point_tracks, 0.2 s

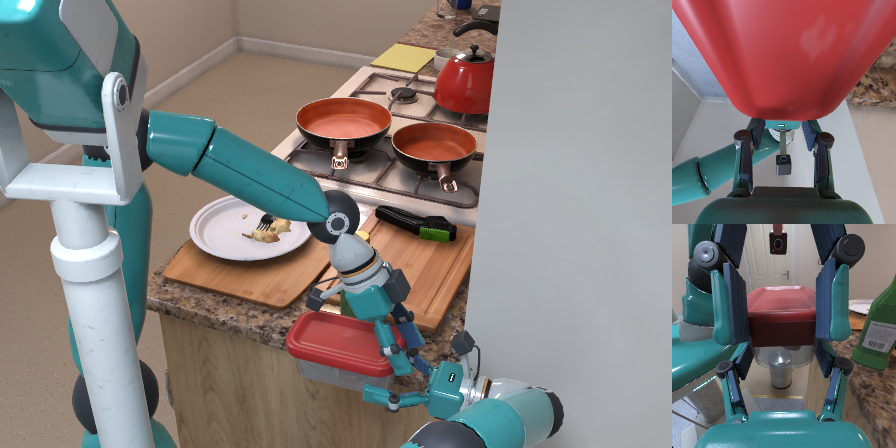R 62 220 1165, -94 -18 29, 35 -51 79, 75. L 102 183 1124, 46 82 33, 34 -51 79, 48. Camera 938, 0 -84 -54
0: (456.7, 391.8, 1.129)
1: (366.7, 393.7, 1.127)
2: (386.4, 351.3, 1.202)
10: (369.4, 283.8, 1.084)
11: (412.9, 336.2, 1.151)
12: (399.9, 366.6, 1.097)

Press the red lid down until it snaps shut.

0: (456.8, 392.2, 1.129)
1: (367.9, 391.8, 1.131)
2: (385.7, 353.2, 1.198)
10: (369.7, 282.9, 1.083)
11: (412.4, 337.3, 1.146)
12: (401.2, 363.6, 1.100)
